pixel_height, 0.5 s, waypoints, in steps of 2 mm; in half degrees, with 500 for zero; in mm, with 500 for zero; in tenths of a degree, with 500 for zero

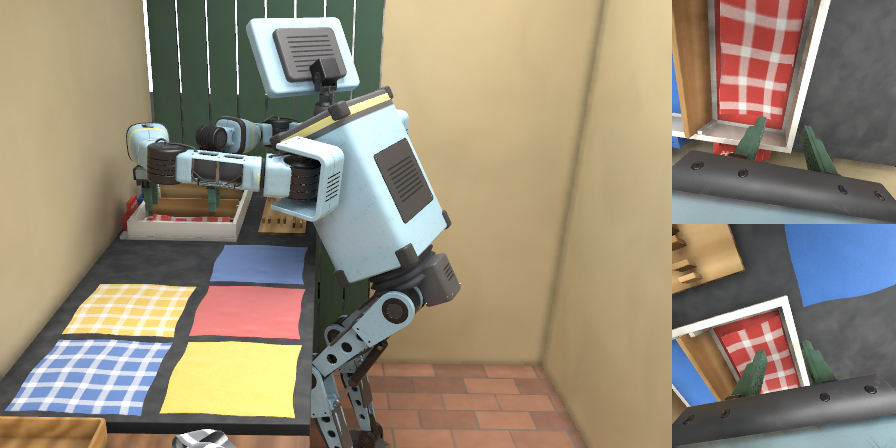R -350 657 1827, 1 100 -1, -3 -1 -100, 49. L -541 659 1827, 0 100 -1, -3 -1 -100, 49. Base. Camera 1569, 1 36 93, 100 -3 0

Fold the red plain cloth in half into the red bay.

R214204456500500500500 L151203455500500500500 B427550500
